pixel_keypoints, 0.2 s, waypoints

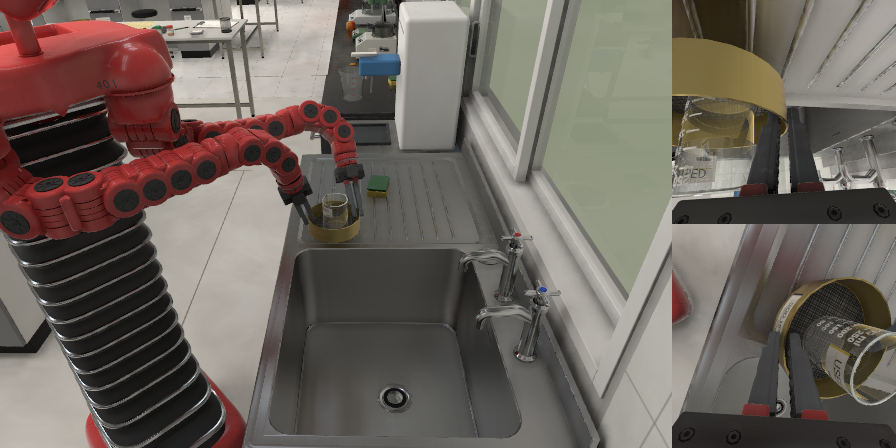R -78 -15 1368, 26 63 73, 91 -42 4, 8. L 63 -32 1401, 21 97 -10, 96 -18 20, 7. Camera 1732, -3 -82 -57

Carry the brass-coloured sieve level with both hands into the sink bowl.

R459463466470509469477505468 L516439462527502459521503461
